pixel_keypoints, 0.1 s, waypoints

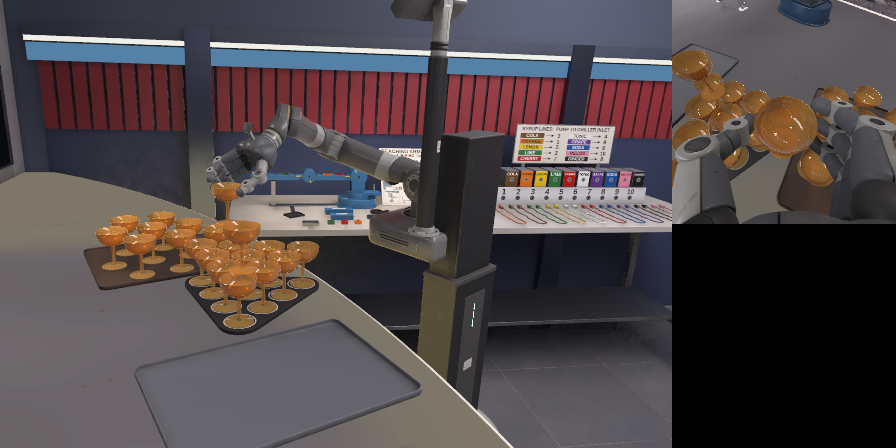R -282 -100 1438, -51 72 -46, -80 -20 57, 78, tips 0 -49 176, 30 45 178, 0 52 178, -30 46 178. Base. Camera 575, 3 -96 -29

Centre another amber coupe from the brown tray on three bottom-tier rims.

R418401485405450486382443477t500502500i500499500m500495499r500500500 B500500500
